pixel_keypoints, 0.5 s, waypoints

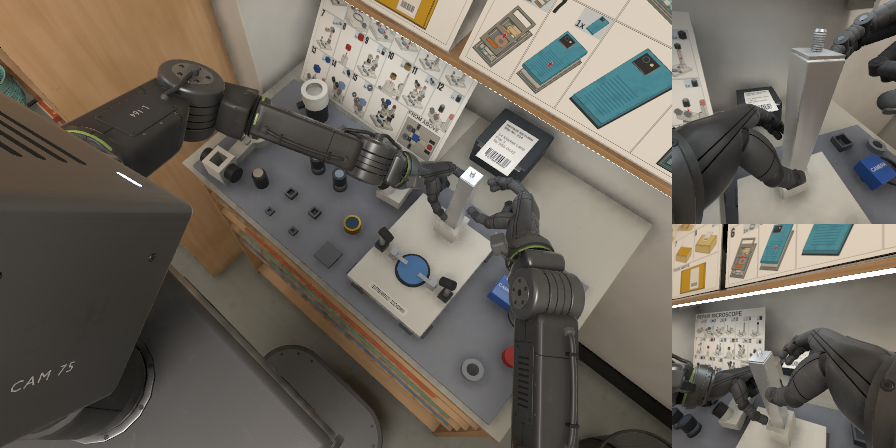R 236 -39 735, -50 -29 82, 67 -73 14, 43, tips 13 14 104, 20 69 105, 6 68 105, -9 34 51, -18 34 46. L 219 -39 847, 52 73 45, -69 66 -29, 53, tips 12 -5 104, 18 -72 105, 5 -71 105, -8 -34 51, -19 -34 46. Base. Camera 883, -5 -42 -91

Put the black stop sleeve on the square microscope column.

R751547357675580397681511397t500499500i500497500m500500500r500500504l501499503 L559341485575443494601398498t500504500i501495500m500494500r500500504l501501504 B500499500
